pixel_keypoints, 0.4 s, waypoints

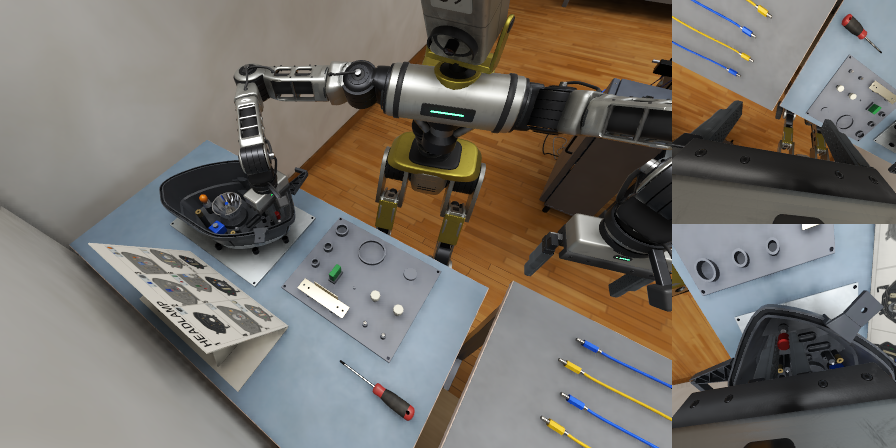R -167 -29 870, 7 56 83, -61 68 -40, 16. L 369 83 485, 7 57 82, -94 -23 23, 110. Base. Camera 836, -7 -57 -82

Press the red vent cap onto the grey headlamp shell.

R430444508443482503438488511 L788517500 B500500500
